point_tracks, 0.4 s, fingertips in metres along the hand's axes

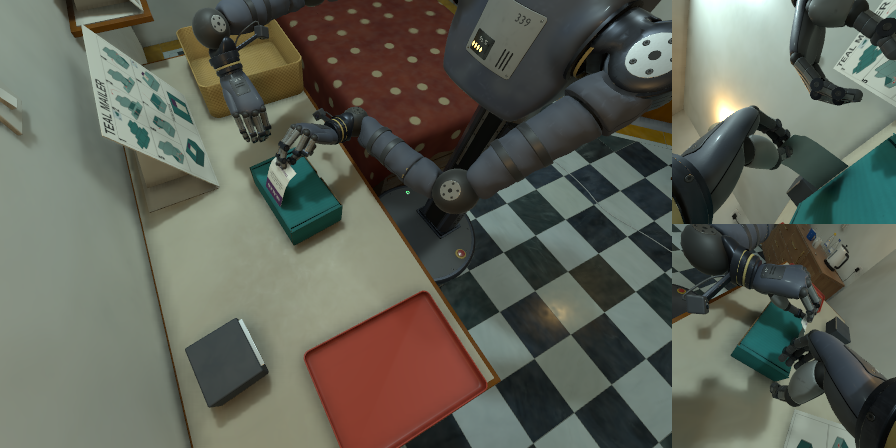R -194 -241 763, -2 47 88, 54 75 -39, 36, tips 15 21 124, 21 72 125, 4 72 125, -13 73 122, -27 75 109. L -117 -137 692, -57 82 0, 43 29 86, 0, tips 15 -43 123, 23 -55 125, 6 -53 125, -10 -43 56, -22 -42 50. Camera 1513, 3 -48 -88
0: (247.2, 85.8, 0.657)
1: (253.4, 120.5, 0.774)
2: (263.2, 134.3, 0.752)
3 thumb: (0.015, 0.021, 0.124)
4 index: (0.021, 0.072, 0.125)
5 middle: (0.004, 0.072, 0.125)
6 ring: (-0.013, 0.073, 0.122)
7 little: (-0.027, 0.075, 0.109)
10: (313.5, 119.5, 0.691)
11: (286.2, 164.8, 0.700)
12: (281.2, 160.8, 0.683)
13 thumb: (0.015, -0.043, 0.123)
14 index: (0.023, -0.055, 0.125)
15 middle: (0.006, -0.053, 0.125)
16 ring: (-0.010, -0.043, 0.056)
17 little: (-0.022, -0.042, 0.050)

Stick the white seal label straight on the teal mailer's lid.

0: (247.2, 85.8, 0.657)
1: (253.3, 120.4, 0.774)
2: (263.3, 134.4, 0.752)
4 index: (0.022, 0.072, 0.125)
6 ring: (-0.013, 0.074, 0.122)
7 little: (-0.027, 0.076, 0.109)
10: (324.1, 121.8, 0.717)
11: (298.0, 165.7, 0.728)
12: (293.4, 161.9, 0.711)
13 thumb: (0.015, -0.055, 0.119)
14 index: (0.023, -0.050, 0.123)
15 middle: (0.006, -0.045, 0.121)
16 ring: (-0.011, -0.043, 0.056)
17 little: (-0.022, -0.042, 0.051)
